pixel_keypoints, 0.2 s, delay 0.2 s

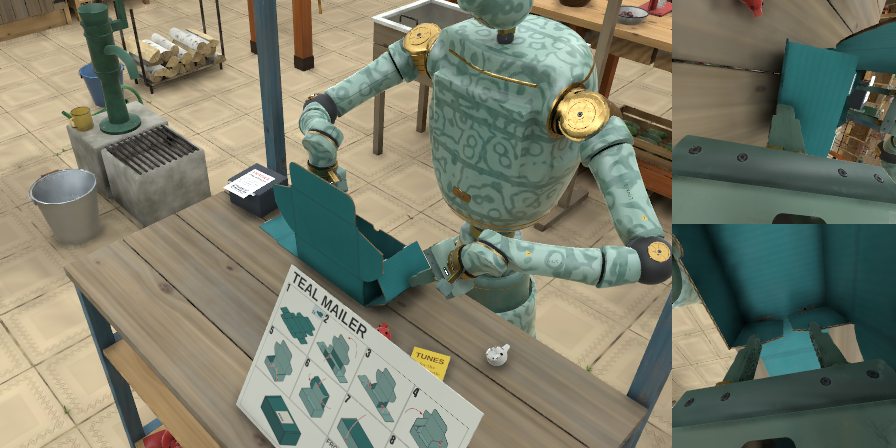R -33 -18 1530, -2 80 60, -73 40 -55, 61. L 171 121 1368, -61 32 73, -44 -90 3, 0. Base. Camera 1001, -1 -80 -61

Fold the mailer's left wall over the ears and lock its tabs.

R486430505500481506472503504 L626583503577579502587617504
